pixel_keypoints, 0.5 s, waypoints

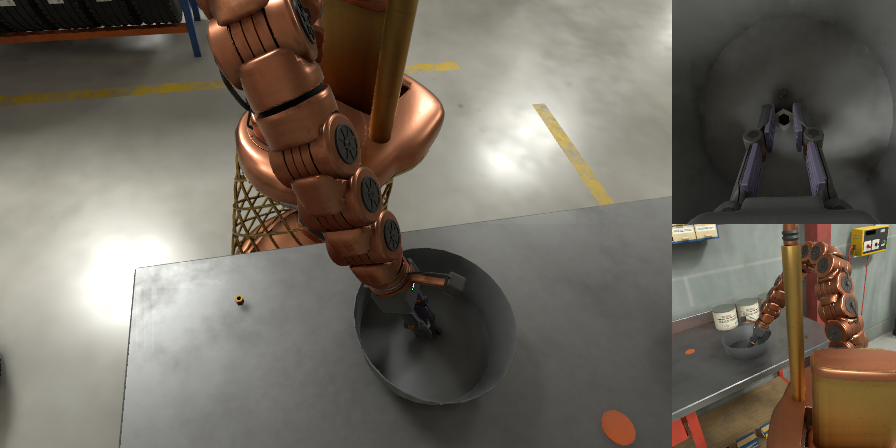R 144 162 703, 48 64 60, -33 77 -55, 19. Camera 687, 4 -57 -82

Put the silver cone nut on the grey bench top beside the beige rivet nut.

R563541395596601402590630404
